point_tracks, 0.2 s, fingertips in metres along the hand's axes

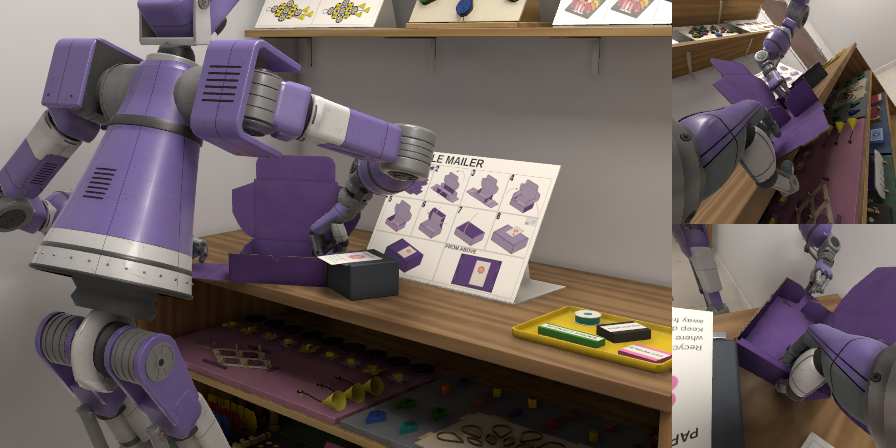R -11 89 2085, 11 98 17, -96 7 28, 4, tips 13 32 124, 23 51 124, 6 51 124, -10 43 56. L -324 104 2165, 54 82 18, -84 50 21, 26, tips 17 -18 106, 16 -76 108, 6 -43 74, -10 -40 66. Base. Camera 524, 0 -98 -19
0: (323.8, 209.7, 2.065)
1: (335.3, 262.9, 2.082)
2: (325.0, 263.5, 2.089)
3 thumb: (0.013, 0.032, 0.124)
4 index: (0.023, 0.051, 0.124)
5 middle: (0.006, 0.051, 0.124)
6 ring: (-0.010, 0.043, 0.056)
10: (163.1, 225.4, 2.143)
11: (184.9, 273.6, 2.170)
12: (201.2, 263.6, 2.160)
13 thumb: (0.017, -0.018, 0.106)
14 index: (0.016, -0.076, 0.108)
15 middle: (0.006, -0.043, 0.074)
16 ring: (-0.010, -0.040, 0.066)
base: (0.000, 0.000, 0.000)

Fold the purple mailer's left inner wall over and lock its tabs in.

0: (324.1, 210.9, 2.066)
1: (334.9, 264.1, 2.083)
2: (326.2, 264.6, 2.089)
3 thumb: (0.017, 0.062, 0.111)
4 index: (0.021, 0.042, 0.120)
5 middle: (0.005, 0.036, 0.115)
6 ring: (-0.010, 0.043, 0.055)
10: (162.6, 231.2, 2.143)
11: (189.0, 277.1, 2.169)
12: (204.3, 265.6, 2.159)
15 middle: (0.007, -0.043, 0.074)
